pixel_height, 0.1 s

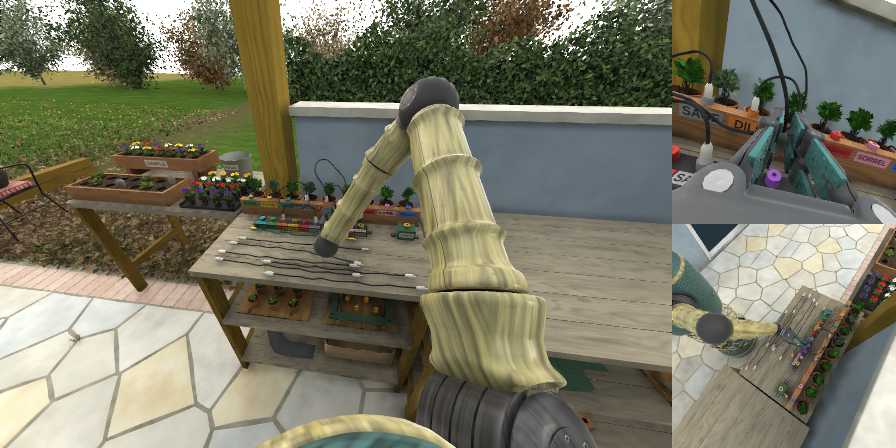R -2 495 809, 14 0 99, 99 0 -14, 12. Base. Head -36 35. Camera 616, 0 57 82, 100 0 0

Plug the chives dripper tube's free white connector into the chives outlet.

R334209121500500500494
